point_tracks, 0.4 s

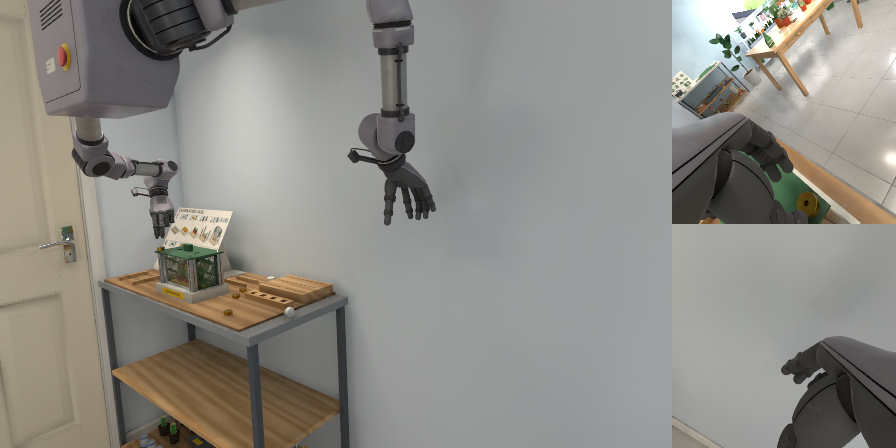R 157 -16 1016, 4 99 14, 66 -13 74, 96, tips 15 -12 123, 26 105 124, 5 106 125, -16 106 122, -40 102 103. L -639 35 1529, 3 99 14, -44 -11 89, 38, tips 15 -20 124, 23 -73 126, 5 -73 125, -11 -40 66, -27 -37 59. Base. Camera 453, -4 -99 -14
0: (399.8, 165.7, 0.999)
1: (386.7, 219.3, 0.973)
2: (413.2, 213.5, 1.059)
3: (0.015, -0.012, 0.123)
4: (0.026, 0.105, 0.124)
5: (0.005, 0.106, 0.125)
6: (-0.016, 0.106, 0.122)
7: (-0.040, 0.102, 0.103)
10: (154.9, 199.4, 1.512)
11: (157.2, 231.6, 1.554)
12: (158.4, 233.7, 1.503)
13: (0.015, -0.020, 0.124)
14: (0.023, -0.073, 0.126)
15: (0.005, -0.073, 0.125)
16: (-0.011, -0.040, 0.066)
17: (-0.027, -0.037, 0.059)
base: (0.000, 0.000, 0.000)

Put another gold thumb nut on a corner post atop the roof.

10: (154.9, 199.4, 1.512)
11: (157.3, 231.6, 1.554)
12: (158.3, 233.7, 1.503)
14: (0.023, -0.074, 0.126)
15: (0.005, -0.072, 0.125)
base: (0.038, -0.027, 0.000)
